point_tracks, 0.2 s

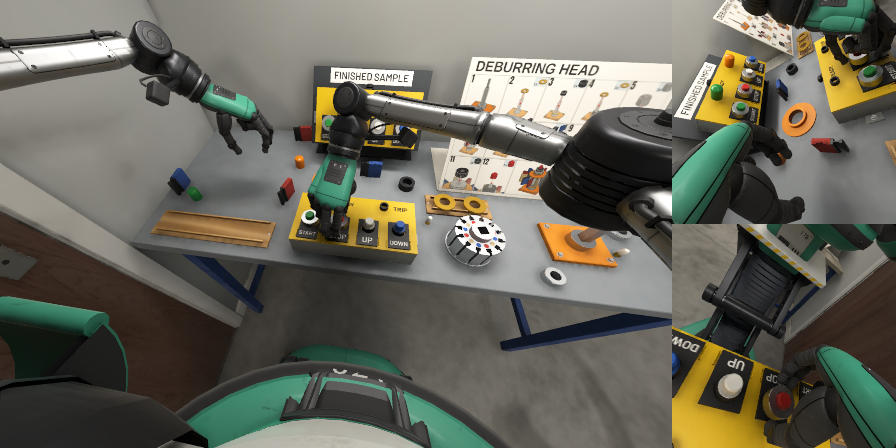R 6 -8 480, 0 57 82, -38 76 -53, 45, tips 15 17 124, 23 77 125, 6 78 125, -10 40 66, -21 39 59. L -201 -182 532, 1 57 82, -97 19 -12, 46, tips 15 -16 124, 24 -77 126, 6 -77 126, -10 -40 66, -21 -39 60. Base. Head 9 49. Camera 463, -2 -57 -82
0: (338.6, 178.2, 0.381)
1: (343.3, 208.2, 0.497)
2: (331.9, 231.1, 0.463)
3: (0.015, 0.017, 0.124)
4: (0.023, 0.077, 0.125)
5: (0.006, 0.078, 0.125)
6: (-0.010, 0.040, 0.066)
7: (-0.021, 0.039, 0.059)
10: (230.5, 93.3, 0.433)
11: (236.0, 148.4, 0.528)
12: (264.4, 144.2, 0.536)
13: (0.015, -0.016, 0.124)
14: (0.024, -0.077, 0.126)
15: (0.006, -0.077, 0.126)
16: (-0.010, -0.040, 0.066)
17: (-0.021, -0.039, 0.060)
base: (0.000, 0.000, 0.000)
head: (0.149, 0.859)

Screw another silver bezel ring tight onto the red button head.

0: (338.0, 177.6, 0.379)
1: (335.6, 207.0, 0.497)
2: (340.6, 231.5, 0.460)
3: (0.015, 0.016, 0.124)
5: (0.007, 0.077, 0.125)
10: (230.3, 93.2, 0.433)
11: (235.9, 148.3, 0.527)
12: (264.2, 144.2, 0.535)
13: (0.016, -0.016, 0.124)
14: (0.024, -0.078, 0.126)
17: (-0.021, -0.039, 0.059)
head: (0.148, 0.857)
